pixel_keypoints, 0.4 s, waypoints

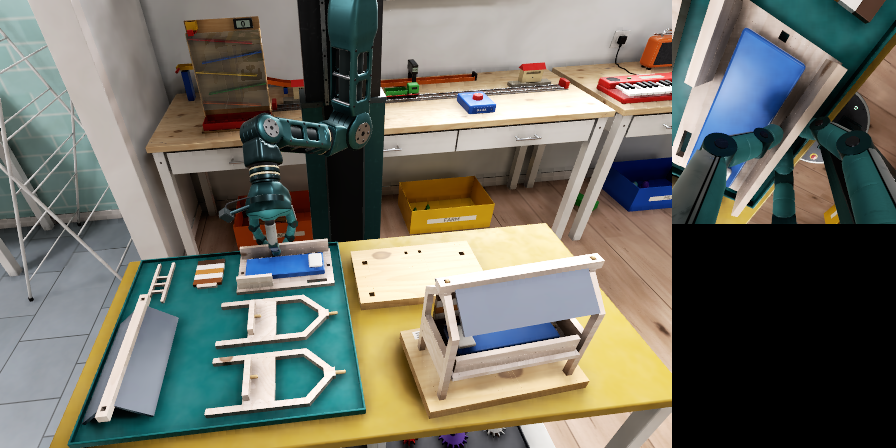R -130 49 892, 5 82 56, -11 -56 82, 17, tips 0 -10 152, 18 10 156, -18 10 156. Base. Camera 619, -4 -79 -61

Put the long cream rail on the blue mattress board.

R432461499439542495440522505t500495500i505503499m495503499 B499500500
